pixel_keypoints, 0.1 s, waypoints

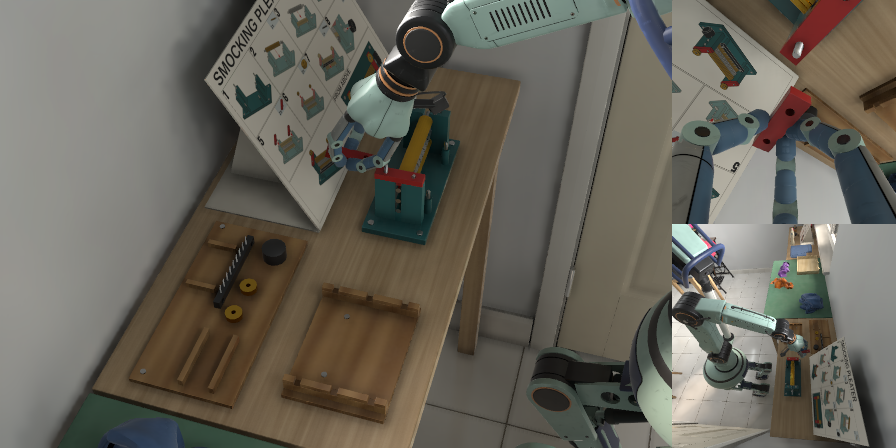R 19 -95 1324, -39 56 73, -16 74 -65, 12, tips 0 -23 147, 6 6 146, -8 7 148. Base. Camera 1051, -4 -68 -73

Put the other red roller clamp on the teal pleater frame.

R580246538555329535553342541t500513494i495490495m502496499 B501500500
